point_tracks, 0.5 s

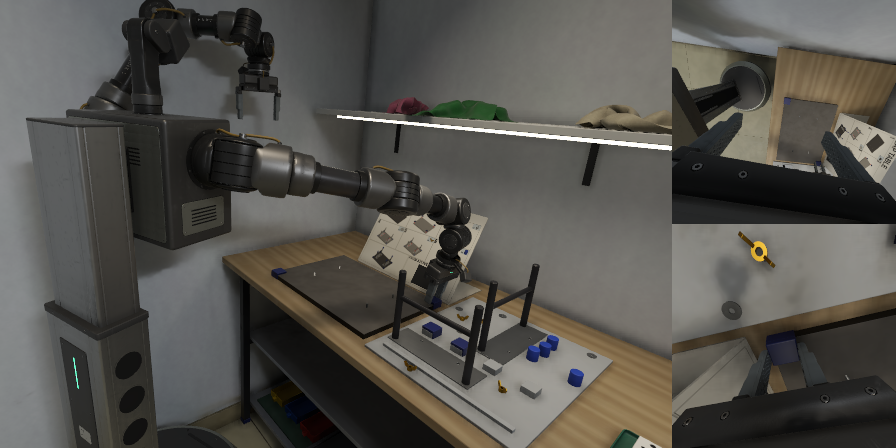R 299 224 1208, -19 88 44, -78 13 -61, 37. L -246 -343 1251, -6 96 29, 83 -11 55, 110. Base. Camera 573, 6 -96 -29
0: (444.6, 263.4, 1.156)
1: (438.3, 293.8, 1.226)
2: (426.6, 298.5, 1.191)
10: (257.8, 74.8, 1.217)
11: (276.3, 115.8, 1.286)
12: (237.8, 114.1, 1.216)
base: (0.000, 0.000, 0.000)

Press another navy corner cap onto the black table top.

0: (443.8, 269.1, 1.161)
1: (436.5, 299.5, 1.228)
2: (426.7, 303.4, 1.199)
10: (258.6, 75.0, 1.217)
11: (276.9, 116.0, 1.287)
12: (238.5, 114.3, 1.216)
